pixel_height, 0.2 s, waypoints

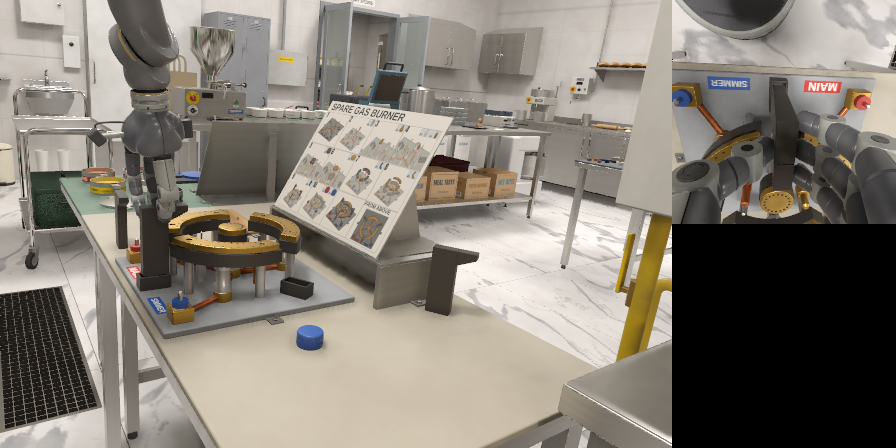R -294 241 903, 3 99 15, -55 -10 83, 14, tips 0 -20 175, 30 18 178, 0 18 178, -30 18 178. Base. Camera 405, 2 27 96, 100 -8 0

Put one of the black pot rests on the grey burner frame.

R159207162499500500486t500519492i500489496m500489496r500490497 B500500500
